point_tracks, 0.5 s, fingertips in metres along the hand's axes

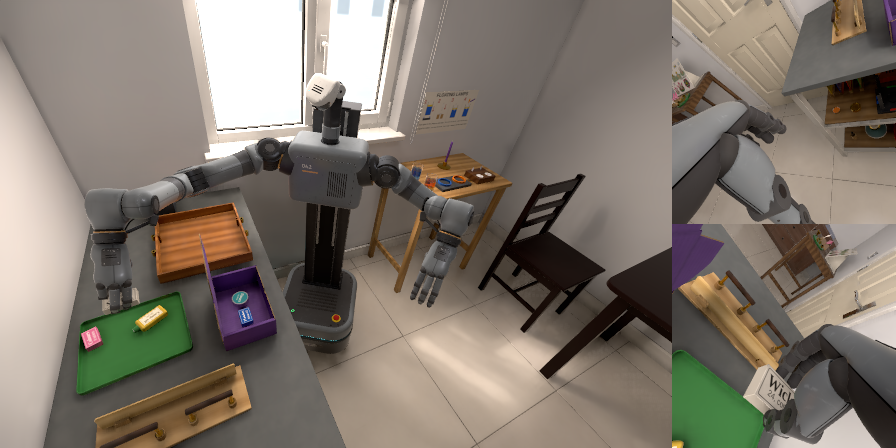R -510 174 720, -33 79 51, 47 61 -64, 35, tips 17 20 123, 26 71 125, 6 71 125, -13 42 57. L 253 173 878, -9 78 62, 47 -51 72, 96, tips 17 13 122, 29 -106 123, 6 -107 125, -18 -107 121. Base. Camera 860, 9 -78 -62
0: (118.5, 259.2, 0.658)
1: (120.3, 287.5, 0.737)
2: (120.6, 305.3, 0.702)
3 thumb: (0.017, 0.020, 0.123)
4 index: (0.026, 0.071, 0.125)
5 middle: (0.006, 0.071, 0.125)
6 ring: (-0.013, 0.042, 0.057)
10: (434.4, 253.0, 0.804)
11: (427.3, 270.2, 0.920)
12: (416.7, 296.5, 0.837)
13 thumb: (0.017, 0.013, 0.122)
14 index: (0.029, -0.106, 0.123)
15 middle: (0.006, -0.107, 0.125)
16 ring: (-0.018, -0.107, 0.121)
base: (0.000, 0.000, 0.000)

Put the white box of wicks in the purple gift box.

0: (161.0, 224.9, 0.647)
1: (156.5, 259.6, 0.719)
2: (157.6, 271.7, 0.693)
3 thumb: (0.018, 0.029, 0.122)
4 index: (0.026, 0.066, 0.124)
5 middle: (0.006, 0.067, 0.123)
6 ring: (-0.013, 0.041, 0.058)
10: (434.5, 253.0, 0.804)
11: (427.4, 270.3, 0.920)
12: (416.8, 296.5, 0.837)
